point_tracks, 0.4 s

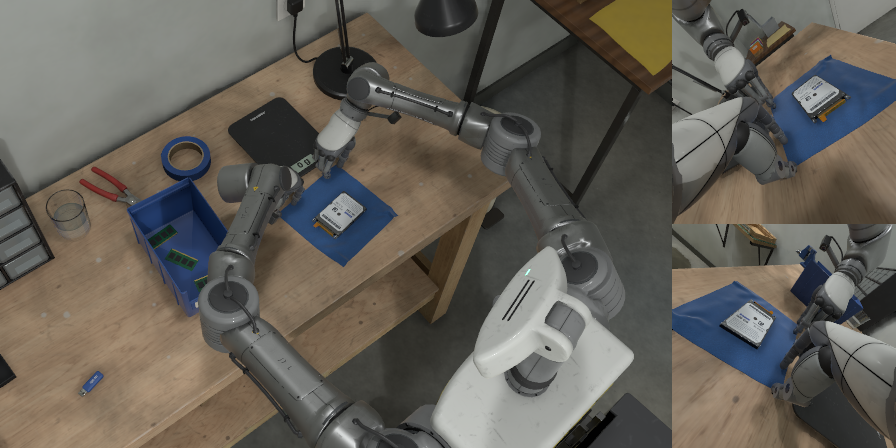R -5 -128 1906, -8 54 84, -69 58 -44, 14, tips 15 29 134, 17 71 136, 7 47 80, -11 44 71. L -111 -39 1846, -3 49 87, -69 62 -37, 18, tips 14 -26 134, 17 -73 135, 7 -47 80, -11 -43 71. Base. Camera 1586, 5 -51 -86
0: (337.2, 135.6, 1.805)
1: (338.0, 163.9, 1.913)
2: (327.9, 172.0, 1.898)
3: (0.015, 0.029, 0.134)
4: (0.017, 0.071, 0.136)
5: (0.007, 0.047, 0.080)
6: (-0.011, 0.044, 0.071)
10: (284.5, 177.2, 1.742)
11: (279.8, 210.9, 1.839)
12: (291.9, 200.5, 1.853)
13: (0.014, -0.026, 0.134)
14: (0.017, -0.073, 0.135)
15: (0.007, -0.047, 0.080)
16: (-0.011, -0.043, 0.071)
base: (0.000, 0.000, 0.000)

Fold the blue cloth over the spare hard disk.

0: (336.1, 136.3, 1.805)
1: (335.5, 165.7, 1.911)
2: (328.2, 171.5, 1.900)
3: (0.016, 0.034, 0.134)
4: (0.018, 0.062, 0.136)
5: (0.007, 0.046, 0.080)
10: (285.4, 176.8, 1.744)
11: (282.1, 209.2, 1.843)
12: (291.5, 201.2, 1.854)
13: (0.016, -0.031, 0.134)
14: (0.017, -0.066, 0.135)
16: (-0.011, -0.044, 0.071)
